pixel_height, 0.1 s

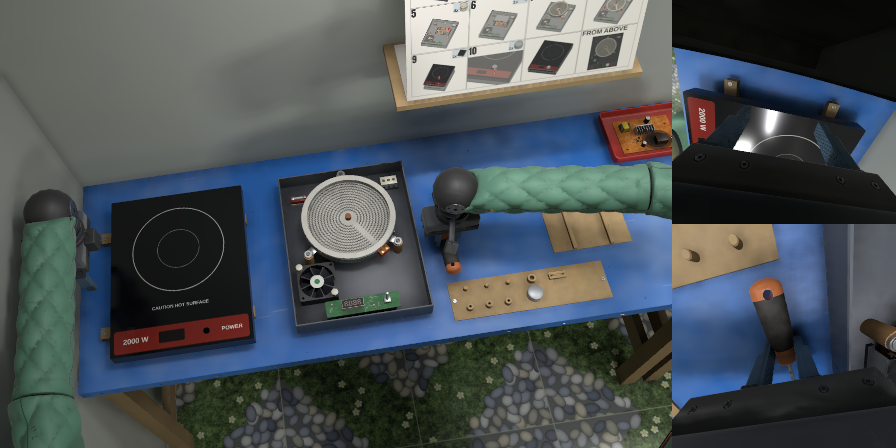R 171 1400 685, 0 100 0, -99 0 -14, 27. L -551 1293 595, -1 100 0, -14 0 99, 90. Base. Camera 1415, -4 89 46, 100 5 0

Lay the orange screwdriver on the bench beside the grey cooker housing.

R445238018500500500517 L093267103 B500500500
